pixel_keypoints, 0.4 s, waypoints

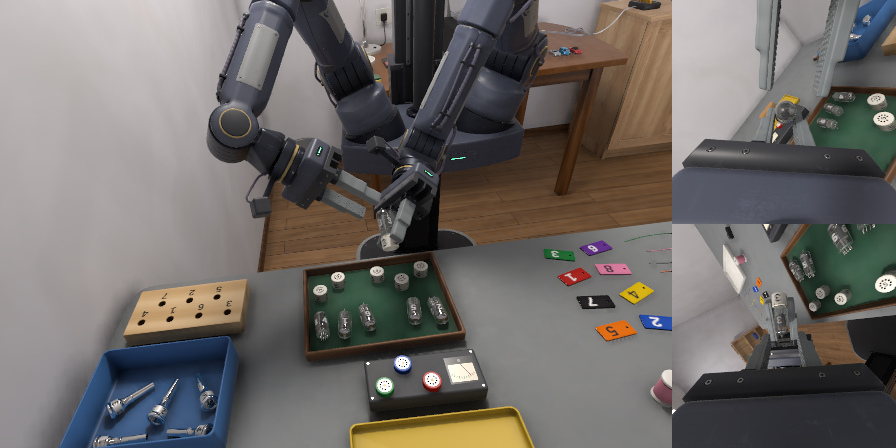R 45 -31 617, 87 43 24, -43 41 80, 38. L 85 21 608, -34 74 -59, -47 41 78, 24. Camera 537, -11 -78 -61

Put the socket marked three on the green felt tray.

R412395503 L565442494541535514555529526
